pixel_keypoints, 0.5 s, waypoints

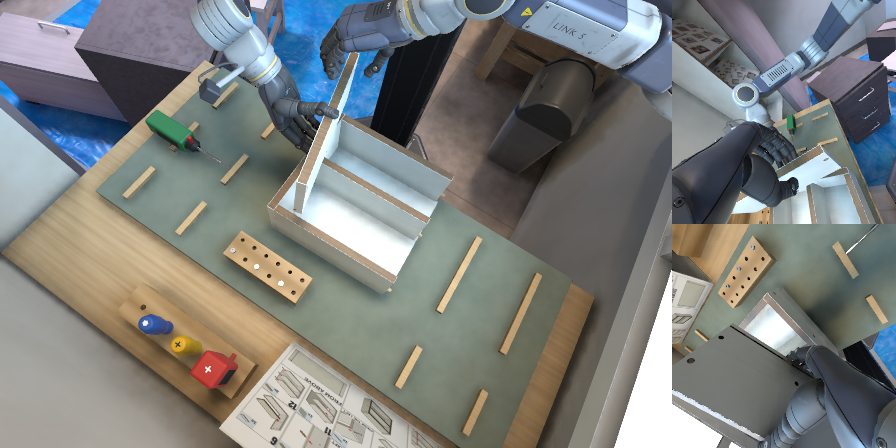R -19 -154 674, 88 48 8, -24 30 92, 96, tips 16 -21 118, 21 111 122, 4 109 123, -12 109 120, -28 104 102. L 30 -253 613, -15 33 93, 95 31 5, 33, tips 15 -23 124, 21 -71 125, 4 -71 126, -12 -72 121, -28 -74 109. Base. Camera 840, 7 -35 -93

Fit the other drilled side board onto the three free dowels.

R428316499496340499482390499t497508502i499486505m500491501r501493502l500500500 L530160505529267504496247505t500500500i500501500m500500499r500500500l500500500 B500500500
